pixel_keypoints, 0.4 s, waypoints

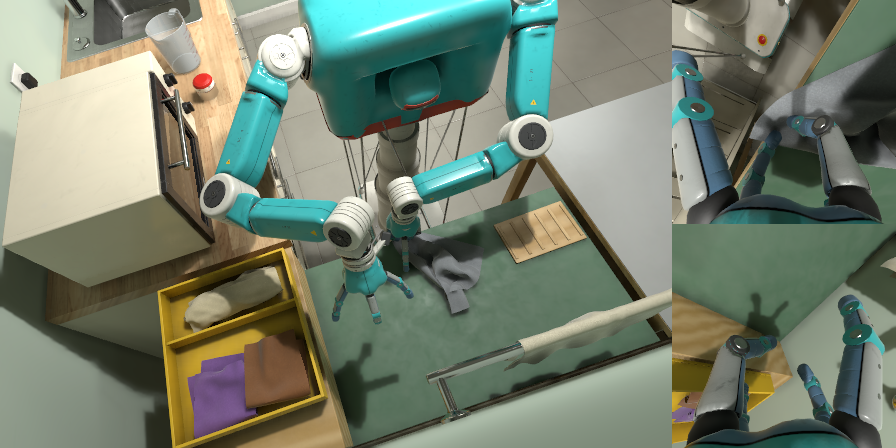R 72 161 795, 24 76 61, 17 58 -80, 38, tips 0 -20 123, 76 0 121, 0 32 123, -76 0 122. L 182 37 1102, 12 47 87, 99 -8 -10, 13, tips 0 14 123, 96 0 108, 0 -13 124, -96 0 109. Base. Camera 1773, -14 -46 -88

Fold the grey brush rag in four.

R523557500532602503539639497i500500500m500499499r500500500 L568480477575512479559514480t500500500i500500500m500500500r500500500 B500500500
